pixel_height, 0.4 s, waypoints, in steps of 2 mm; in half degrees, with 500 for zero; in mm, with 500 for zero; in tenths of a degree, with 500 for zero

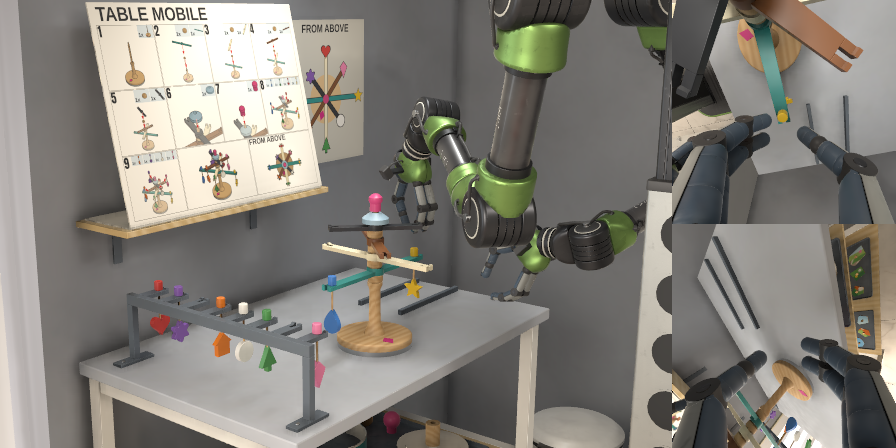R 320 535 1805, -57 72 40, 39 67 -64, 37, tips 0 -28 145, 12 27 147, -12 26 147. L 157 420 1855, 1 100 1, -54 -1 84, 28, tips 0 23 145, 12 -22 147, -12 -22 146. Base. Camera 1405, 0 22 98, 100 0 0

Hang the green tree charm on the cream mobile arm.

R493282435500500500499t500500500i500501500m500500500 L387177546508465492501t500500500i500500500m500500500 B500500500
